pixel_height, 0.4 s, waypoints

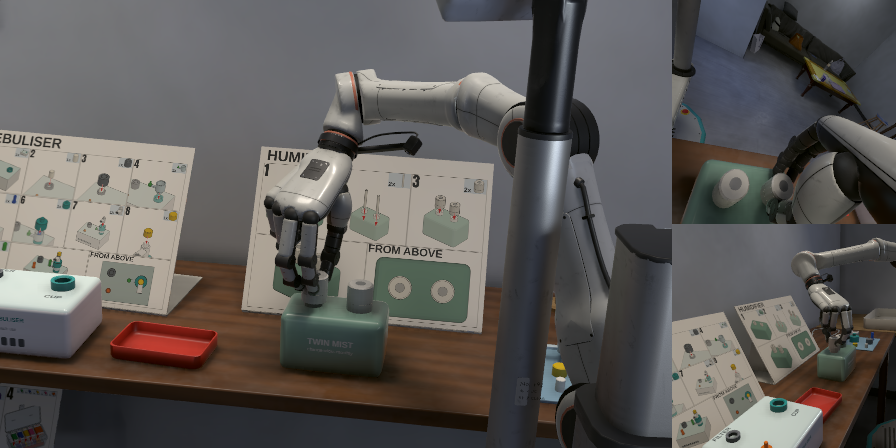R -7 546 1413, 0 100 0, -55 0 -83, 29, tips 20 39 176, 33 89 178, 8 90 177, -14 60 80, -31 59 72. Camera 688, 1 31 95, 100 -5 0

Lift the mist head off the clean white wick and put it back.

R315271150500500500485t505536488i497481494m500482492r500500500l501500501
